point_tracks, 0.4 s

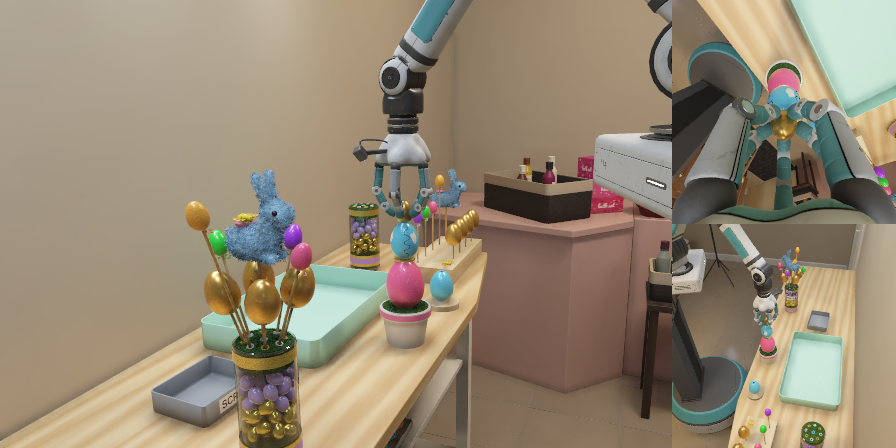R 133 -29 1143, 3 98 22, 41 -21 89, 27, tips 0 -20 146, 19 -6 146, 13 17 146, -13 18 146, -21 -6 146. Base. Camera 507, -4 -97 -22
0: (402.1, 147.1, 1.117)
1: (398.9, 210.7, 1.123)
2: (406.2, 206.2, 1.164)
3: (0.000, -0.020, 0.146)
4: (0.019, -0.006, 0.146)
5: (0.013, 0.017, 0.146)
6: (-0.013, 0.018, 0.146)
7: (-0.021, -0.006, 0.146)
base: (0.000, 0.000, 0.000)

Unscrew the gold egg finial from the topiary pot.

0: (402.1, 148.8, 1.119)
1: (407.0, 211.4, 1.130)
2: (398.7, 208.8, 1.159)
3: (0.000, 0.000, 0.135)
4: (-0.007, 0.002, 0.128)
5: (-0.005, -0.005, 0.128)
6: (0.004, -0.005, 0.128)
7: (0.006, 0.001, 0.128)
